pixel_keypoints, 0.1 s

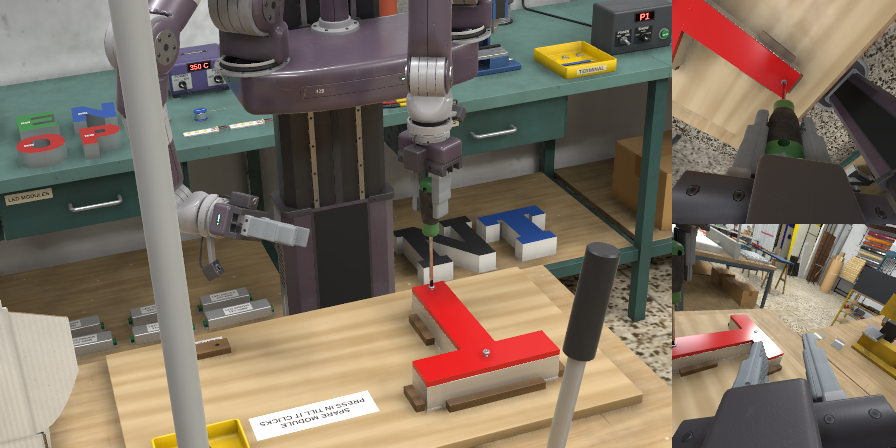R -64 18 1596, 91 21 -36, -36 -5 -93, 38. L 153 -31 1696, 5 88 47, -70 -31 65, 33. Base. Camera 1854, -5 -89 -46

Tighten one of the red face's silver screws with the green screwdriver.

R390492500465518500450515500 L592373500591470495595478505
